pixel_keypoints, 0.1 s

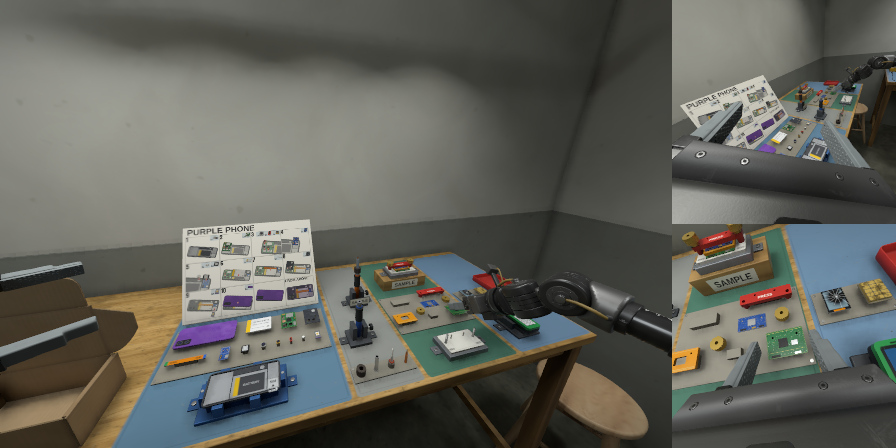R 402 254 709, -19 38 90, 97 -8 24, 68. L -373 104 324, 64 -17 75, 70 53 -48, 110. Base. Camera 509, 0 -95 -31

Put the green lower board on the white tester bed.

R655618504 L106676499
